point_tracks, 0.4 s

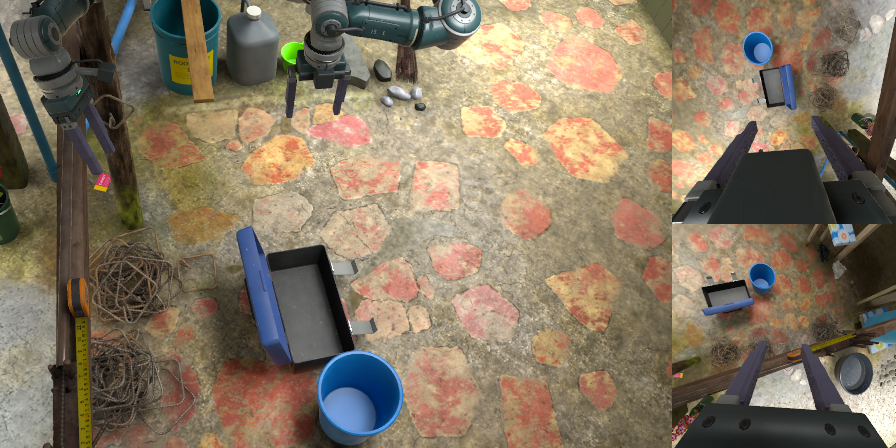R -406 -116 1188, 21 73 65, -11 68 -73, 50. L -43 -217 1299, -14 53 84, -97 10 -22, 80. Camera 2140, 14 -53 -84
0: (68.4, 97.1, 1.110)
1: (107.7, 144.0, 1.213)
2: (93.3, 168.5, 1.162)
10: (319.9, 62.3, 1.198)
11: (286.2, 109.9, 1.287)
12: (337.8, 106.8, 1.310)

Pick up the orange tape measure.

0: (41.5, 103.4, 1.096)
1: (84.9, 166.7, 1.162)
2: (43.9, 180.2, 1.126)
10: (319.9, 62.3, 1.198)
11: (286.2, 109.9, 1.287)
12: (337.8, 106.7, 1.310)
